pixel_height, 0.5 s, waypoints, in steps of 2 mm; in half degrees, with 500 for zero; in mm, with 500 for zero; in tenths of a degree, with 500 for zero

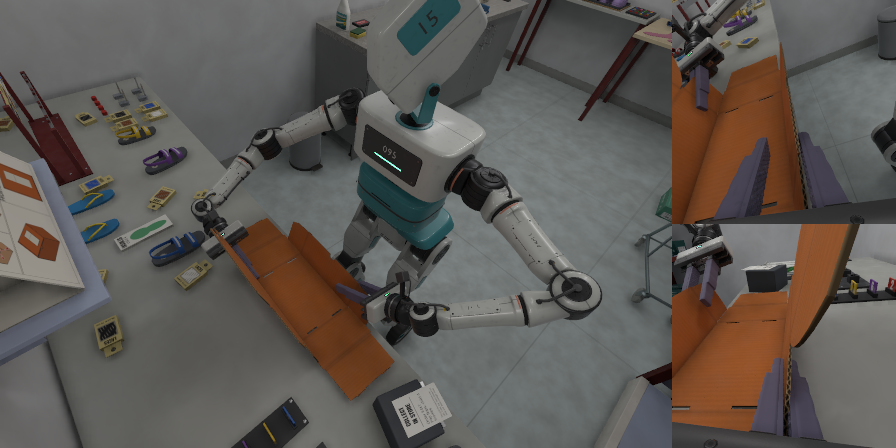R -187 862 519, 66 32 -68, -75 22 -62, 3. L 80 840 487, -64 49 60, 76 24 61, 34. Base. Camera 1730, 5 76 65, 100 -6 0

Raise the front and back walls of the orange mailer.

R250277432484500519498 L343295441493498491560 B500500500
